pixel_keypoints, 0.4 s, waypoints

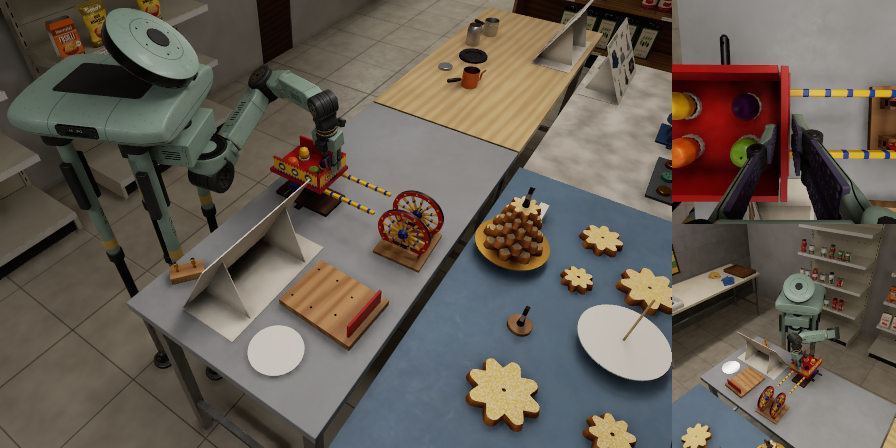R -12 -189 1559, 10 60 79, 82 40 -41, 18. Base. Camera 1140, 0 -71 -70

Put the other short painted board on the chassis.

R489350476492391477500397474 B500500500
